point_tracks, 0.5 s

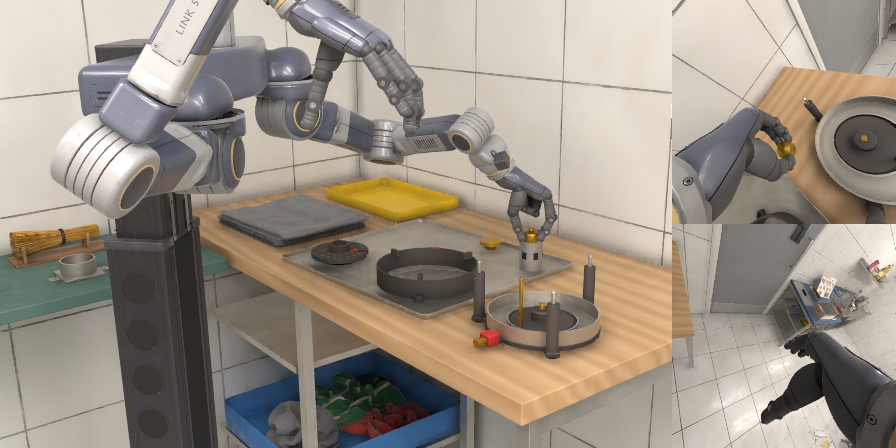R 27 -115 943, 4 96 28, 97 3 -25, 96, tips 15 -12 123, 21 106 124, 4 106 125, -13 107 122, -28 104 102. L 375 20 1649, 4 96 28, -99 7 -10, 20, tips 15 -30 124, 24 -64 125, 6 -66 125, -10 -43 56, -22 -42 51. Base. Camera 647, -4 -96 -28
0: (355.6, 6.4, 0.909)
1: (308.5, 118.3, 0.957)
2: (411.2, 118.7, 0.928)
3: (0.015, -0.012, 0.123)
4: (0.021, 0.106, 0.124)
5: (0.004, 0.106, 0.125)
6: (-0.013, 0.107, 0.122)
7: (-0.028, 0.104, 0.102)
10: (530.9, 172.6, 1.615)
11: (519.5, 234.0, 1.647)
12: (539.5, 232.5, 1.651)
13: (0.015, -0.030, 0.124)
14: (0.024, -0.064, 0.125)
15: (0.006, -0.066, 0.125)
16: (-0.010, -0.043, 0.056)
17: (-0.022, -0.042, 0.051)
base: (0.000, 0.000, 0.000)

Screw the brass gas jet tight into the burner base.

0: (355.6, 6.6, 0.908)
1: (308.4, 118.5, 0.956)
2: (411.1, 119.0, 0.928)
10: (541.7, 185.3, 1.515)
11: (533.3, 250.2, 1.548)
12: (546.7, 249.1, 1.550)
13: (0.016, -0.048, 0.118)
14: (0.023, -0.056, 0.122)
15: (0.005, -0.055, 0.120)
16: (-0.011, -0.042, 0.056)
17: (-0.022, -0.041, 0.051)
